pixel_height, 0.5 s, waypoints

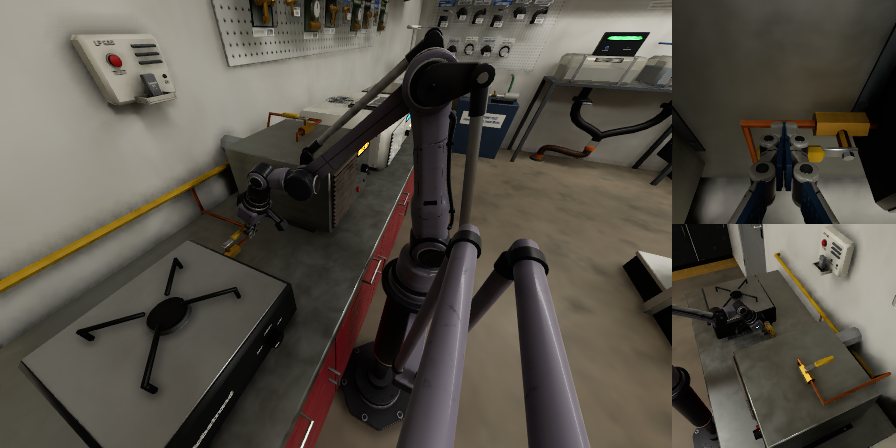R -261 462 498, -39 90 18, -44 -1 -90, 0. Camera 535, 0 65 76, 100 0 0

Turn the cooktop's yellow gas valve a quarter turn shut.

R239228071500500500500
